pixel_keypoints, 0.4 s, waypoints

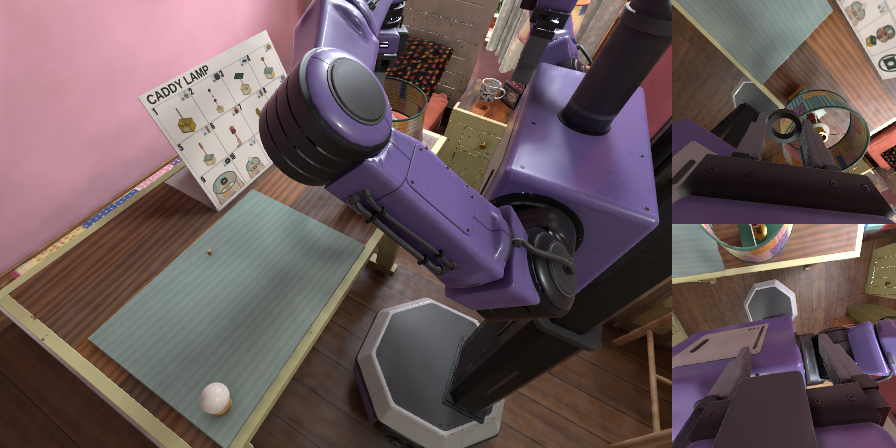R 328 -278 604, -5 64 77, 46 -67 58, 94. L 59 -231 632, -5 65 76, -8 -76 64, 45. Base. Camera 1436, 5 -64 -77

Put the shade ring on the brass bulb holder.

R727141500683278500693239500 L562194643549280616553300635 B500500500
